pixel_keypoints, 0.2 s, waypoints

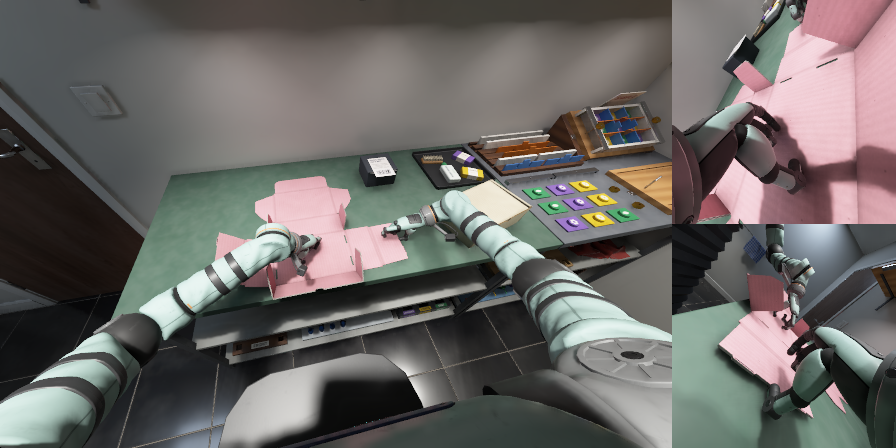R 175 48 713, -44 62 65, -89 -20 -41, 32, tips 12 9 91, 13 70 92, 5 36 62. L -80 99 685, -1 64 77, -54 64 -54, 31, tips 13 -9 91, 13 -70 91, 5 -36 62. Base. Head -11 47. Camera 592, 1 -64 -77

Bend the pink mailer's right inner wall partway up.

R573482481553520480542517484t500501500i500500500m500500500 L471514511468560507480539514t503500500i499498501m500500500 B500500500 E502496
